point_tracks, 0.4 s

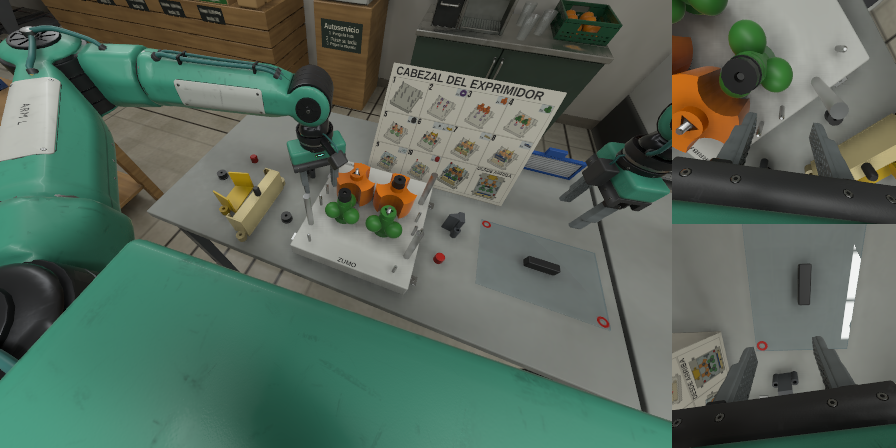R 483 -30 473, 0 55 84, -24 81 -53, 59. L -38 -96 558, 2 55 84, -95 27 -16, 57. Base. Camera 1382, 0 -54 -84
0: (637.3, 163.5, 0.372)
1: (567.2, 193.8, 0.494)
2: (579.2, 224.3, 0.452)
10: (314.9, 140.9, 0.457)
11: (303.8, 186.9, 0.552)
12: (334.5, 179.1, 0.564)
base: (0.000, 0.000, 0.000)

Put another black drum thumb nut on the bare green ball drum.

0: (637.4, 163.6, 0.372)
1: (567.2, 193.8, 0.494)
2: (579.3, 224.3, 0.452)
10: (281.0, 161.4, 0.497)
11: (278.6, 206.3, 0.582)
12: (301.2, 189.2, 0.612)
